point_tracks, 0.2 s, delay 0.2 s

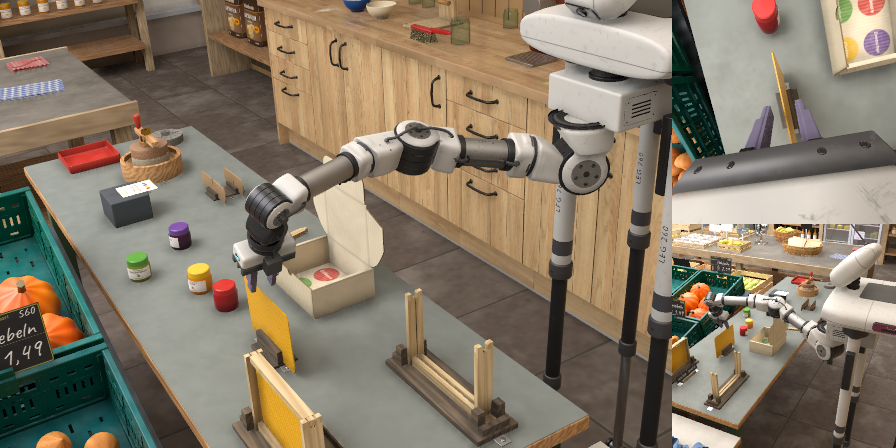R -146 114 1633, -12 65 75, 86 -30 40, 32. Base. Camera 988, -7 -89 -45
0: (264.2, 242.1, 1.543)
1: (248.9, 285.1, 1.622)
2: (272.6, 276.3, 1.643)
base: (0.000, 0.000, 0.000)

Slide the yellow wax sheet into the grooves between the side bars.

0: (265.6, 256.2, 1.557)
1: (253.2, 297.4, 1.638)
2: (271.1, 290.6, 1.654)
